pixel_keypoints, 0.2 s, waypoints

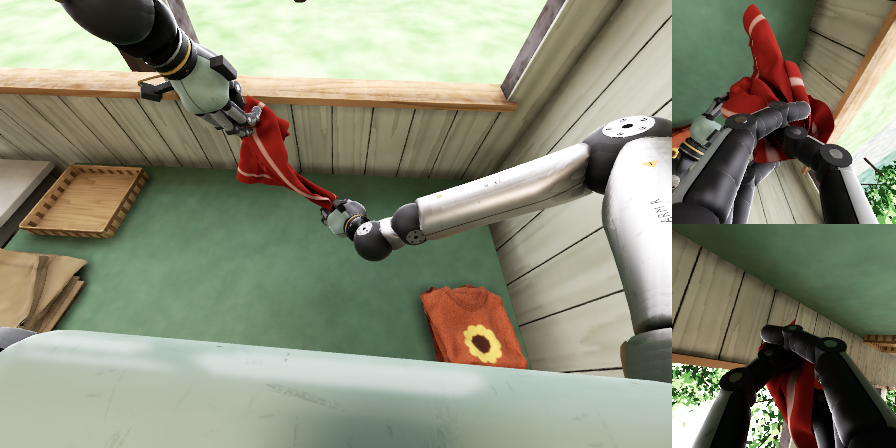R -8 -46 698, -34 -34 88, -77 63 -6, 0, tips 0 6 140, 23 -10 140, 0 18 151, -23 -13 140. L -168 -197 480, 25 11 96, -6 -99 13, 0, tips 0 -5 140, 23 13 139, 0 -18 151, -23 10 140. Base. Head 5 57. Camera 802, 0 -54 -84

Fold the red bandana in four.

R527482465509463475504471475t500514490i500499500m500469487r500500500 L357279513407335510407351510t500484488i500501500m500529488r500500500 B500500500 E500499
